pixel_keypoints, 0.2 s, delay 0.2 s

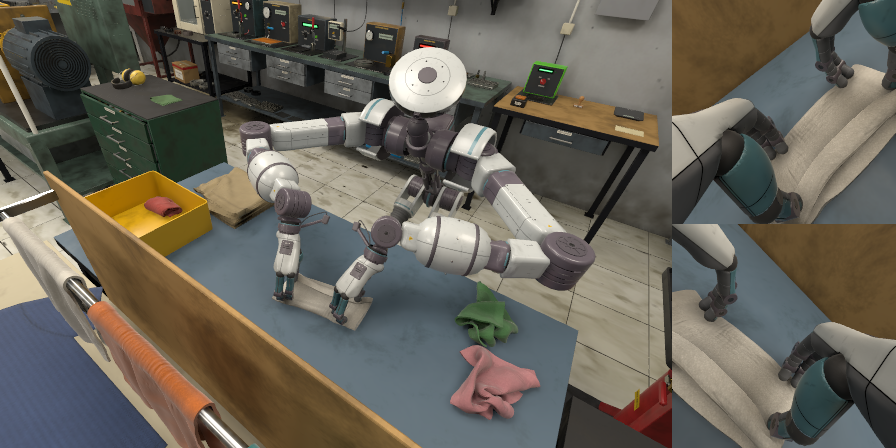R -135 186 1053, -4 76 64, -20 62 -76, 48, tips 21 23 153, 30 92 154, 6 92 154. L 39 236 1008, -2 77 64, 65 -48 59, 59, tips 22 -19 153, 29 -98 154, 6 -100 154. Base. Camera 825, 5 -79 -61

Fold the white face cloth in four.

R453550500458577503450605497t500499500i500501500m500502500 L514580502516616489508627516t501474497i500519498m500516499 B500500500
